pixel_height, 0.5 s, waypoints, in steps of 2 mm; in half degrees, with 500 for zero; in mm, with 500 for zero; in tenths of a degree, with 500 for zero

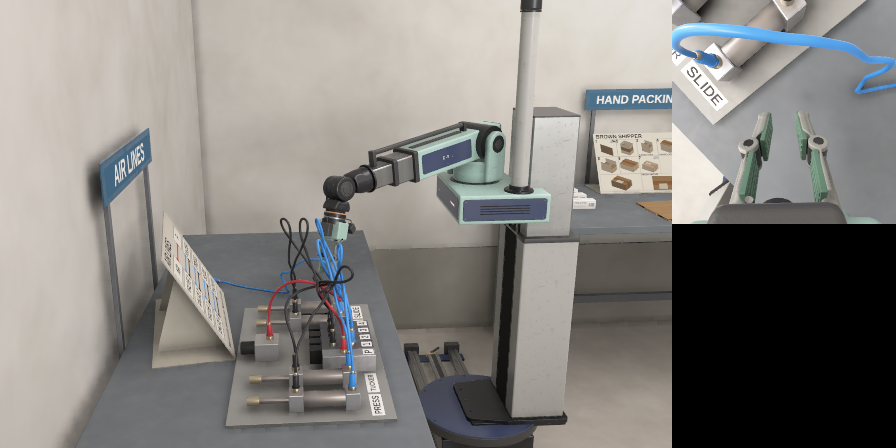R -33 673 1840, -17 95 -26, -85 0 53, 26. Base. Camera 1591, 0 28 96, 100 1 0

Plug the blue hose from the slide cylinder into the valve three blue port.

R295264455539438489500 B500500500
